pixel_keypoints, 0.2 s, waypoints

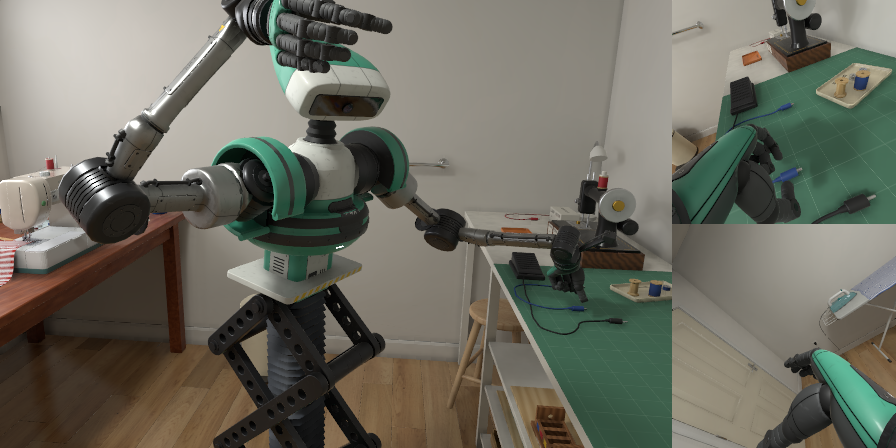R 31 -207 550, 92 29 -28, -36 31 -88, 96, tips 15 -12 123, 21 106 124, 4 106 125, -13 107 122, -28 104 102. L 632 193 1367, 35 92 18, -11 23 -97, 18, tips 17 -24 106, 17 -70 107, 6 -44 74, -10 -40 66, -22 -39 60. Base. Camera 555, 1 -97 -25

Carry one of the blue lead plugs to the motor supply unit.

R428174500544204500510201500 L728551501744618499738608504t500499499i500500500m500499500r500500500l501500499 B500500500
